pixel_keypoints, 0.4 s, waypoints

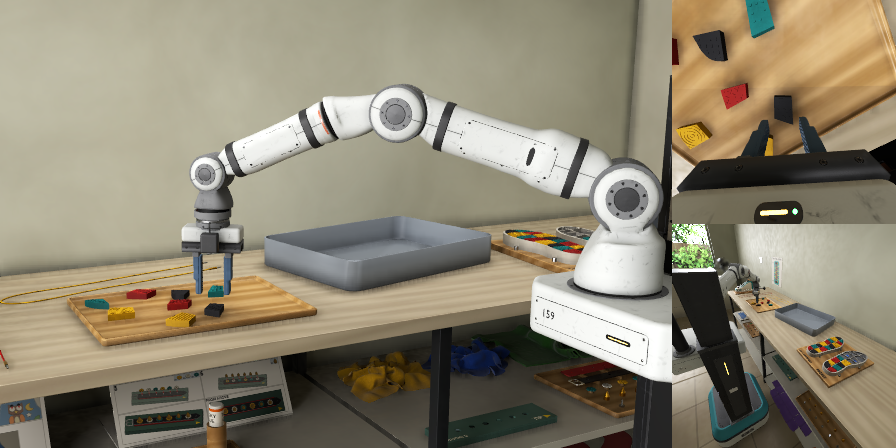R -236 122 1641, -2 98 19, 100 3 -3, 43. Base. Camera 492, 1 -98 -19

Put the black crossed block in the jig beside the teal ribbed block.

R377527505361617504392619504 B500500500
